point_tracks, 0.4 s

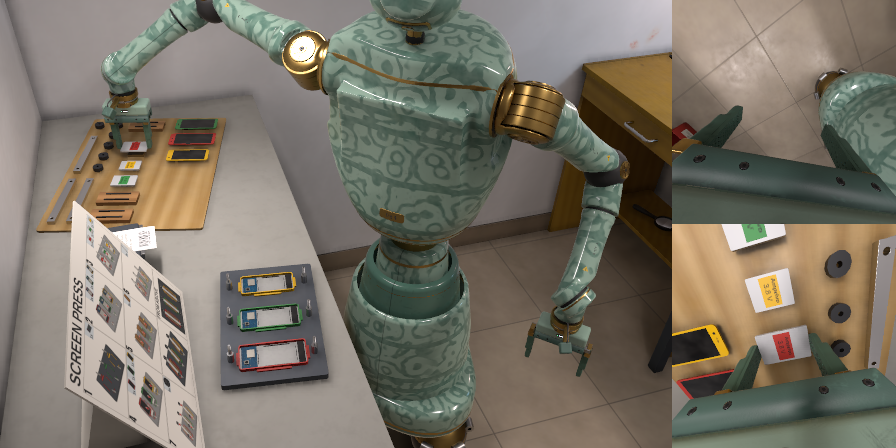R -531 -213 1745, 0 79 61, -100 1 -2, 67. L 515 323 1565, 0 79 61, -87 -30 38, 110. Base. Camera 1744, 0 -79 -61
0: (124.6, 101.0, 1.672)
1: (150.0, 141.9, 1.746)
2: (116.7, 142.3, 1.744)
10: (563.5, 324.0, 1.492)
11: (525.6, 349.5, 1.590)
12: (580.7, 370.2, 1.540)
base: (0.000, 0.000, 0.000)

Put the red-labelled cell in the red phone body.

0: (123.9, 97.1, 1.660)
1: (149.2, 138.4, 1.735)
2: (116.5, 139.0, 1.733)
10: (563.5, 324.1, 1.492)
11: (525.7, 349.5, 1.590)
12: (580.7, 370.2, 1.540)
